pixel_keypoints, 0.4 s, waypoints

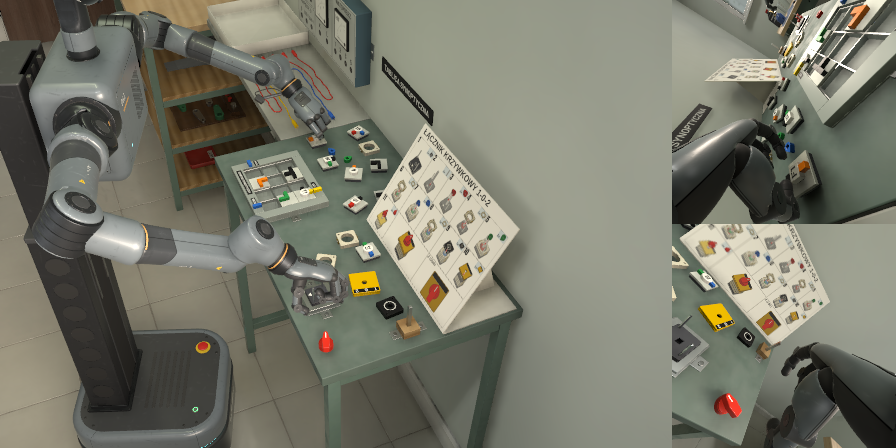R -25 170 1523, 18 90 40, 96 -25 12, 39, tips 17 8 116, 27 84 117, 6 44 75, -13 40 67. L -51 -265 2156, 39 59 71, -55 -47 69, 16, tips 17 -23 107, 26 -67 108, 6 -44 74, -13 -40 67. Camera 1292, -1 -74 -67

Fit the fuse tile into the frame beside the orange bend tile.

R476545500474627500499617500t500500500i500500500m500500499r500500500 L464328506477367507486375504t500500500i500499500m500500501r500500501
